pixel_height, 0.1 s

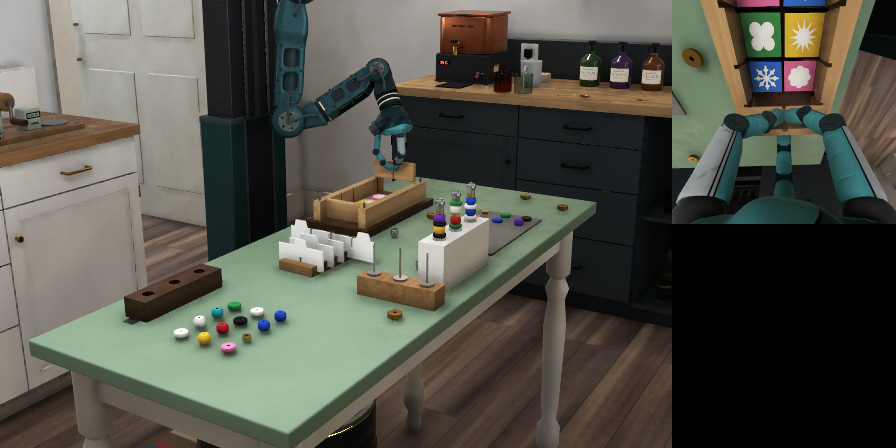R 141 534 2189, 2 100 8, -43 -6 90, 7, tips 0 -8 151, 8 5 150, -16 9 152. Base. Camera 644, -1 30 95, 100 2 0

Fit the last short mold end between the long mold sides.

R392165107500500500493t498507496i492504498m518485488 B500500500
